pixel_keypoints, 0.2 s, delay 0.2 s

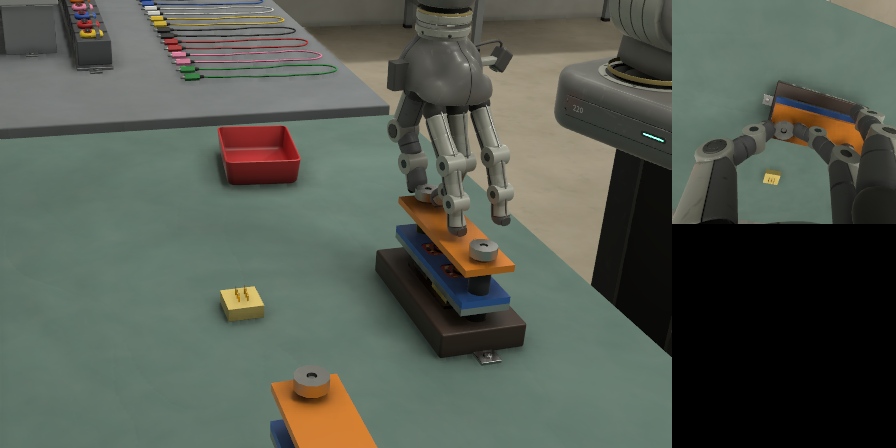R 108 -48 1103, -4 90 43, 51 39 -77, 21, tips 0 -24 175, 30 94 176, 0 21 177, -30 94 176. Camera 552, 5 -90 -43

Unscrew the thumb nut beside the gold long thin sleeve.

R600289500583430498600446502t500499500i500500500m500501500r500500500
